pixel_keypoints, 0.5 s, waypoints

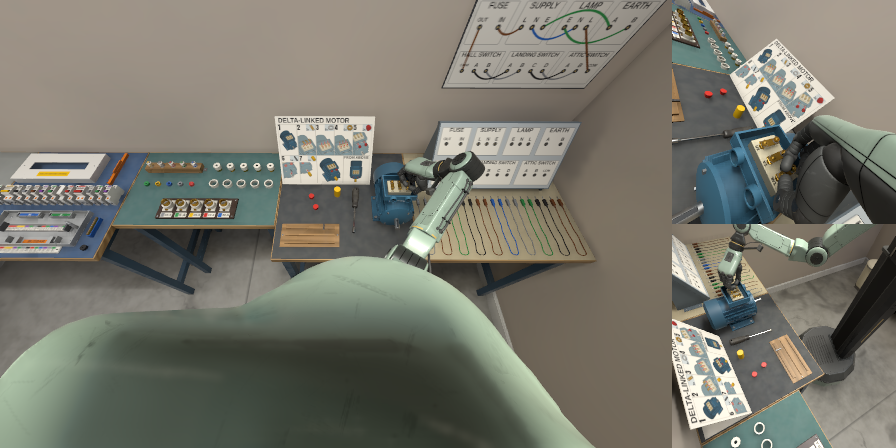R 276 -140 905, -2 44 90, -54 -76 36, 0, tips 20 44 129, 26 67 131, 8 53 86, -14 49 77. Base. Camera 914, 0 -48 -88

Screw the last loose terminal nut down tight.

R581413501573449499568440503t502495500i498505499m500500499r500500500 B500500500
